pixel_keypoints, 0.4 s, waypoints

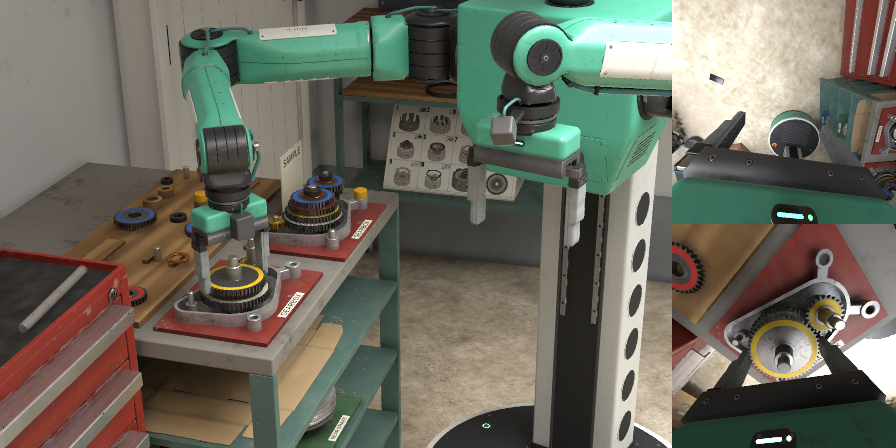R -160 80 1755, 3 92 40, 79 -27 56, 96. L 219 -1 1306, 3 91 40, -81 -21 54, 110. Base. Camera 836, -3 -92 -40

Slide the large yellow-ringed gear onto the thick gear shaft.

R393475502369596503426566500 L689350500637479500737514500 B500500500
